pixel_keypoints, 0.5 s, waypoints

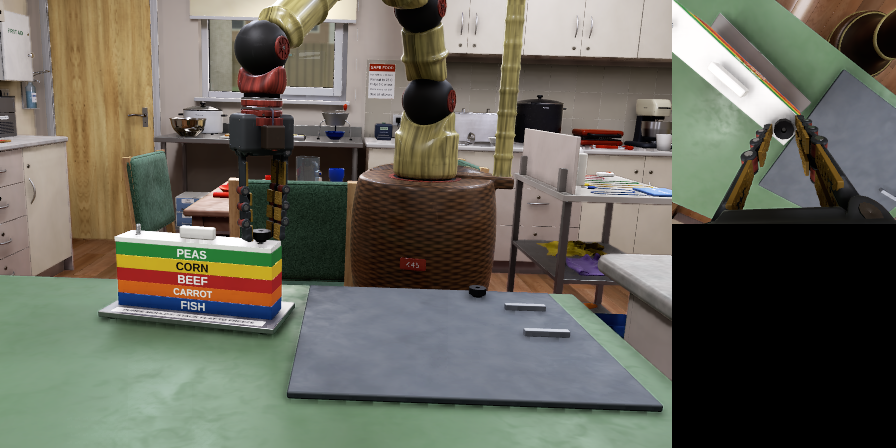R -120 5 977, -3 98 20, 83 -9 56, 37. Base. Camera 363, 3 -98 -20

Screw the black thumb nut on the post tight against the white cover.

R425391500426508488424497511 B500500500
